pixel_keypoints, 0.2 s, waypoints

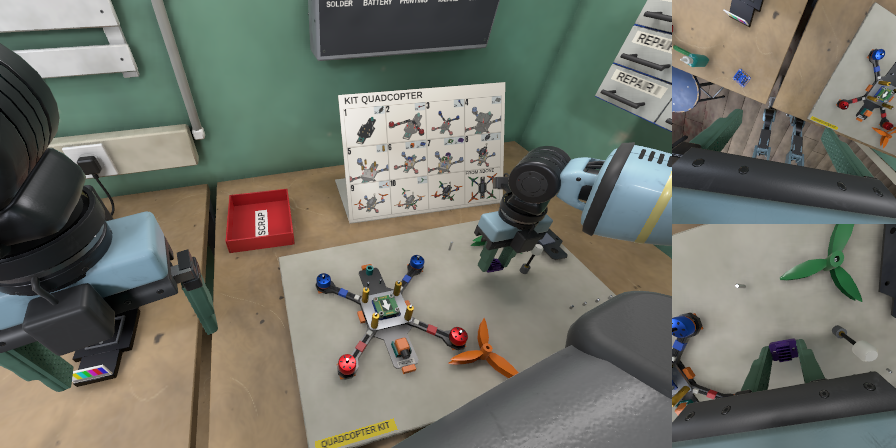R 313 76 634, 0 73 68, 97 -17 18, 35. L -176 107 284, 0 73 68, 91 -29 31, 110. Base. Head -25 43. Camera 1369, 0 -73 -68

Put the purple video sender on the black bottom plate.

R653482480623555484643548481 L222544500 B500500500
